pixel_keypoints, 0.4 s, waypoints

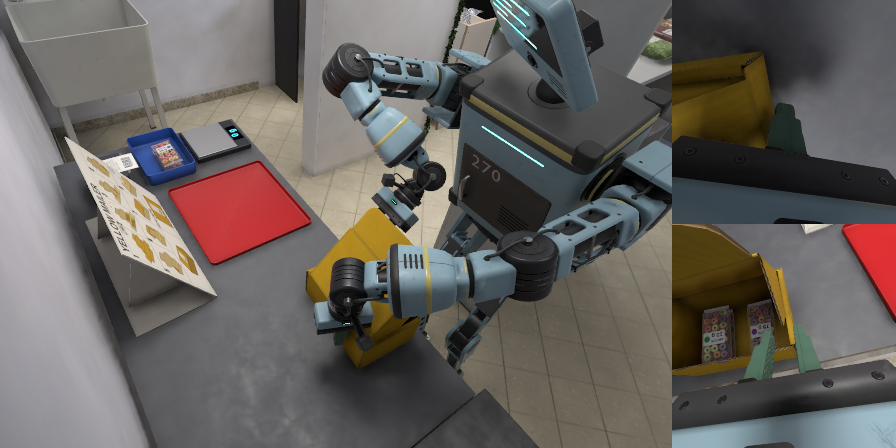R 74 31 1008, -70 70 14, -53 -64 56, 24. L 6 249 898, -9 69 72, -98 9 -20, 0. Base. Camera 1734, 9 -69 -72

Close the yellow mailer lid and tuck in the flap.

R570444470553518498535488518 L507625502497670501506668501 B500500500
